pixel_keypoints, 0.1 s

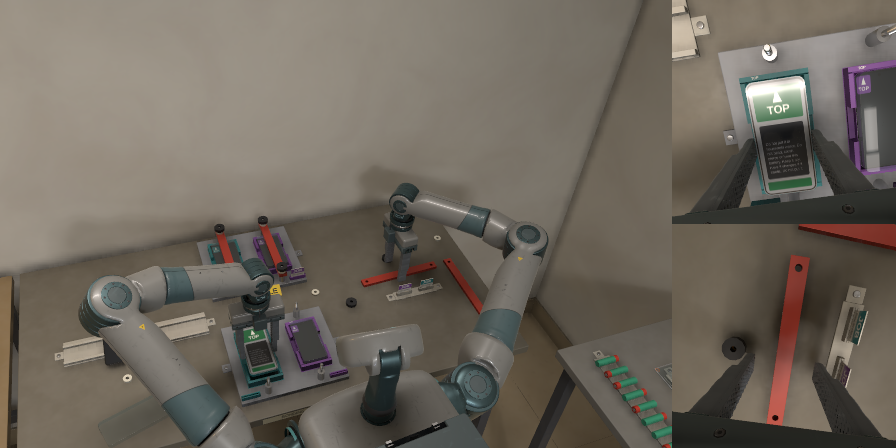R 175 129 1925, -5 76 64, 38 61 -70, 76. L -198 318 1650, -5 76 65, 94 -18 28, 72. Base. Camera 1379, 5 -76 -65

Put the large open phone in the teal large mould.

R562518500551548500565579500 L420638500437679499406691501 B500500500
